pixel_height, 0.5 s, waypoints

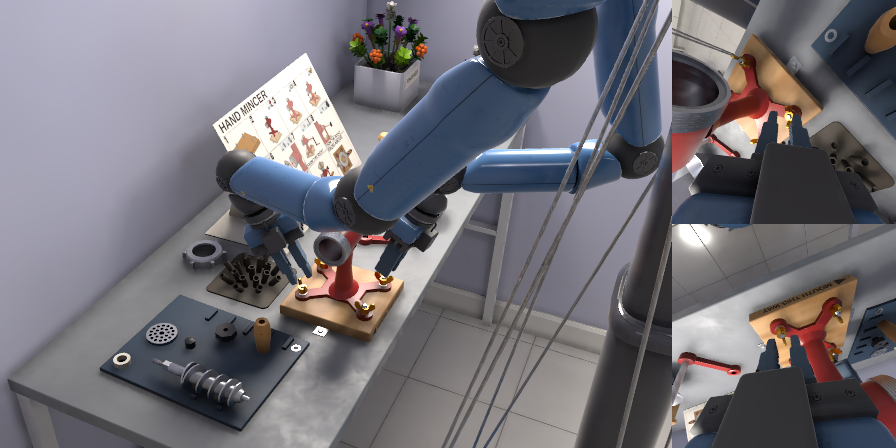R 107 825 1105, -37 92 7, -52 -15 -84, 20. L -55 824 1078, 45 89 -8, -89 44 -11, 20. Base. Camera 901, 1 55 83, 100 -1 0

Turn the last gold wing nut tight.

R386273056486534502500 L299281055514529497500
